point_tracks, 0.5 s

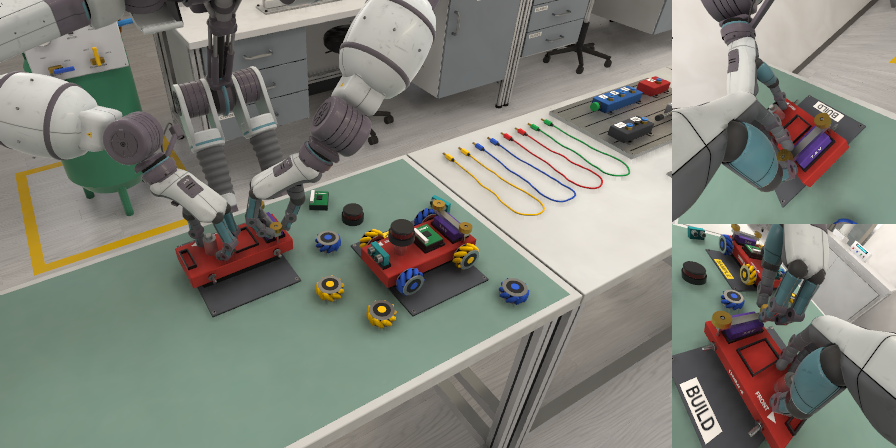R -247 39 1054, 0 76 65, 88 31 -37, 37, tips 21 30 154, 34 87 155, 9 87 154. L -118 1 1057, -4 77 64, 97 -12 21, 14, tips 25 -41 152, 34 -76 154, 7 -74 154. Base. Camera 780, -1 -77 -64
0: (201.5, 194.9, 0.976)
1: (200.3, 238.0, 1.064)
2: (222.8, 247.3, 1.043)
3: (0.021, 0.030, 0.154)
4: (0.034, 0.087, 0.155)
5: (0.009, 0.087, 0.154)
10: (274.0, 173.9, 0.980)
11: (284.6, 222.6, 1.060)
12: (267.7, 224.7, 1.053)
13: (0.025, -0.041, 0.152)
14: (0.034, -0.076, 0.154)
15: (0.007, -0.074, 0.154)
base: (0.000, 0.000, 0.000)

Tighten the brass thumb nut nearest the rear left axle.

0: (199.8, 195.5, 0.977)
1: (197.7, 238.3, 1.066)
2: (222.8, 248.6, 1.042)
3: (0.021, 0.023, 0.154)
4: (0.035, 0.088, 0.155)
5: (0.008, 0.087, 0.154)
10: (273.4, 173.4, 0.978)
11: (285.0, 222.1, 1.058)
12: (266.4, 224.4, 1.051)
13: (0.025, -0.040, 0.152)
14: (0.034, -0.078, 0.154)
15: (0.007, -0.075, 0.154)
